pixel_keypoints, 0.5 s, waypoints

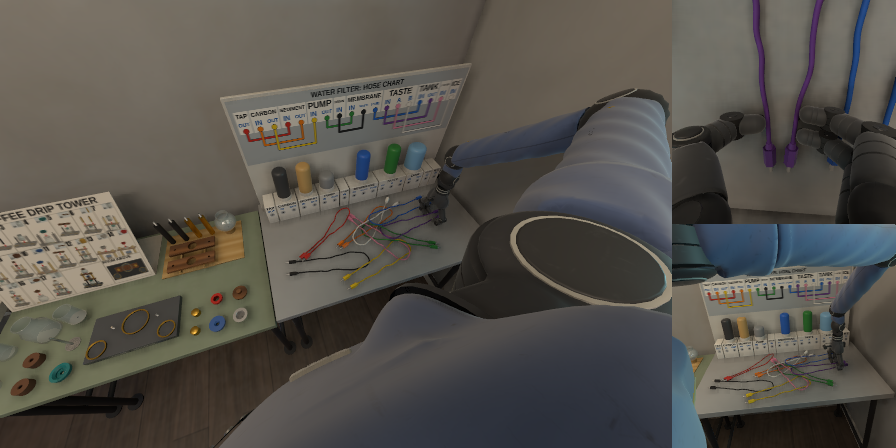R 471 -37 1169, 1 61 79, -37 -73 57, 38, tips 0 -33 159, 15 27 160, -15 27 160. Base. Head -34 52. Camera 904, 0 -62 -79

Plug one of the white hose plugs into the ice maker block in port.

R600463500594492504589484496t500509500i500491500m500491500 B500500500
